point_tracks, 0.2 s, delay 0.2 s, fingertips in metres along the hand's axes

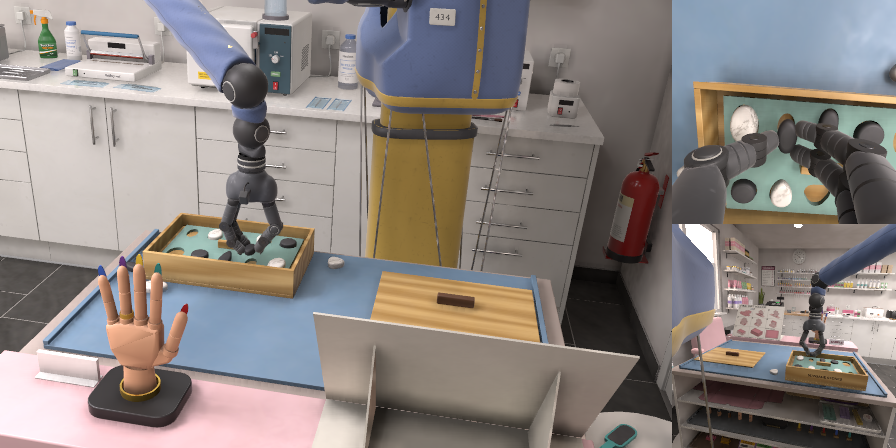R -187 44 1533, -5 91 41, -99 -11 13, 14, tips 0 -17 176, 15 21 178, -15 18 177. Base. Camera 1629, 5 -91 -42
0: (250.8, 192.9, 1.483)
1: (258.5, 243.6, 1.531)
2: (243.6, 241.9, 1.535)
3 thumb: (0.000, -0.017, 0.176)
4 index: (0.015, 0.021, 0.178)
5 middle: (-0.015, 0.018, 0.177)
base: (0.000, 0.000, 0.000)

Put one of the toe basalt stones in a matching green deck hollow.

0: (251.2, 203.1, 1.494)
1: (255.8, 252.8, 1.543)
2: (247.1, 251.8, 1.545)
3 thumb: (0.000, 0.004, 0.166)
4 index: (0.015, 0.004, 0.172)
5 middle: (-0.015, 0.002, 0.171)
base: (0.000, 0.000, 0.001)
